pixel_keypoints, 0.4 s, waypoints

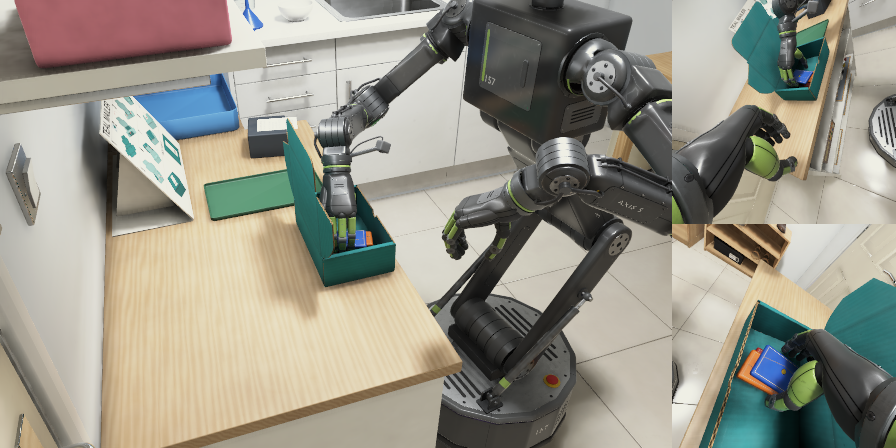R 23 25 1228, 2 80 60, 4 59 -80, 74, tips 15 2 125, 21 92 126, 4 91 126, -13 92 122, -28 93 108. L 237 43 950, 4 81 59, 87 26 -41, 31, tips 15 -24 124, 21 -70 126, 4 -70 125, -12 -70 122, -27 -72 110. Base. Camera 1589, -3 -81 -59

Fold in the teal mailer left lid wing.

R509429485508483484511518487t500500500i500500500m500500500r500500499l500500500 L647447500654543499622529501t501500500i500500500m500500500l500500500 B500500500
